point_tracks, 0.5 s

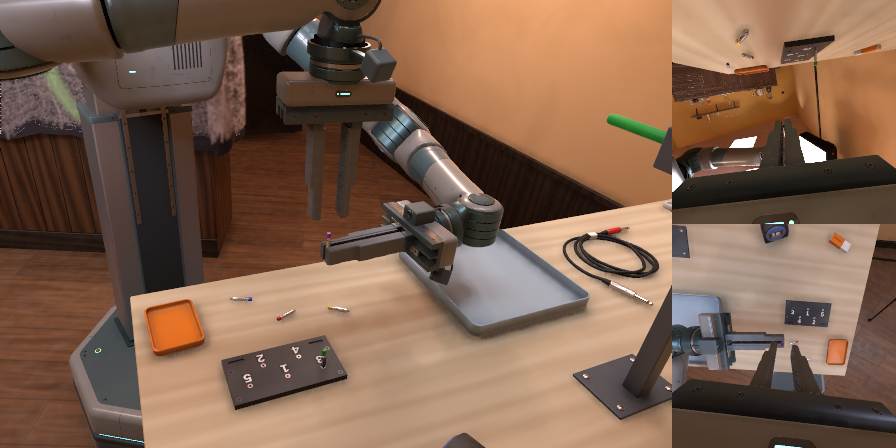R -10 -22 630, -7 87 48, -95 10 -31, 26. L -5 39 671, -89 17 -43, 45 46 -76, 5. Camera 499, 7 -87 -49
0: (333.6, 114.4, 0.572)
1: (344.3, 204.3, 0.637)
2: (310.3, 207.5, 0.623)
10: (403.8, 235.1, 0.722)
11: (335.2, 255.8, 0.662)
12: (327.1, 246.7, 0.680)

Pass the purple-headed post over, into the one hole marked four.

0: (333.2, 119.2, 0.575)
1: (342.7, 206.9, 0.643)
2: (310.9, 212.6, 0.624)
10: (403.7, 235.2, 0.722)
11: (334.2, 255.1, 0.663)
12: (327.7, 247.7, 0.678)
